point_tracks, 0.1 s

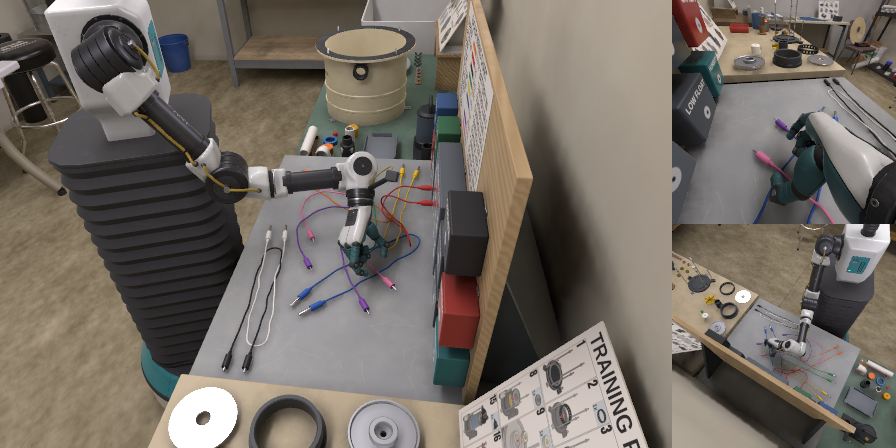R 89 94 1053, 46 85 27, -62 52 -58, 37, tips 15 11 113, 15 83 114, 7 44 74, -10 40 66, -22 39 60. Base. Camera 1583, -5 -77 -64
0: (350.8, 219.5, 1.020)
1: (381.9, 257.5, 1.070)
2: (367.3, 272.1, 1.037)
3: (0.015, 0.011, 0.113)
4: (0.015, 0.083, 0.114)
5: (0.007, 0.044, 0.074)
6: (-0.010, 0.040, 0.066)
7: (-0.022, 0.039, 0.060)
base: (0.000, 0.000, 0.000)

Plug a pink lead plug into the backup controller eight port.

0: (352.5, 220.6, 1.021)
1: (382.7, 259.7, 1.067)
2: (369.9, 272.3, 1.038)
3: (0.016, 0.018, 0.107)
4: (0.016, 0.075, 0.108)
5: (0.007, 0.044, 0.073)
7: (-0.021, 0.039, 0.060)
